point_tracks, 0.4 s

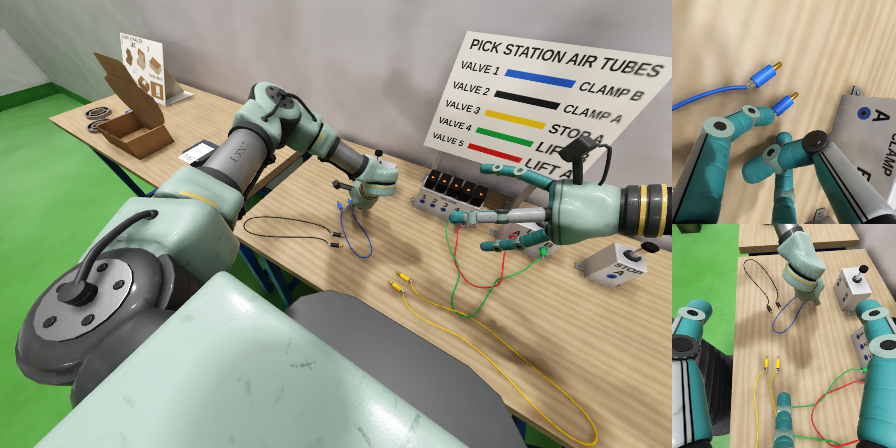R 247 -22 384, -63 -4 78, 77 -15 62, 142, tips 0 -82 147, 71 41 147, -71 41 147. L 66 -80 779, -18 11 98, -28 -96 6, 28, tips 0 -28 102, 17 -10 147, -17 -9 147. Base. Head 33 52. Camera 607, 0 -61 -79
0: (583.3, 210.1, 0.290)
1: (458.4, 216.2, 0.334)
2: (494.8, 205.4, 0.434)
3: (0.000, -0.082, 0.147)
4: (0.071, 0.041, 0.147)
5: (-0.071, 0.041, 0.147)
10: (364.8, 191.5, 0.662)
11: (352.0, 193.5, 0.780)
12: (356.0, 206.8, 0.777)
13: (0.000, -0.028, 0.102)
14: (0.017, -0.010, 0.147)
15: (-0.017, -0.009, 0.147)
base: (0.000, 0.000, 0.000)
head: (0.569, 0.905)

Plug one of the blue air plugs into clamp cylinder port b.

0: (583.4, 210.1, 0.290)
1: (458.4, 216.3, 0.334)
2: (494.8, 205.4, 0.433)
10: (360.5, 192.8, 0.689)
11: (348.9, 194.7, 0.808)
12: (352.7, 207.3, 0.805)
14: (0.017, -0.009, 0.146)
15: (-0.017, -0.009, 0.146)
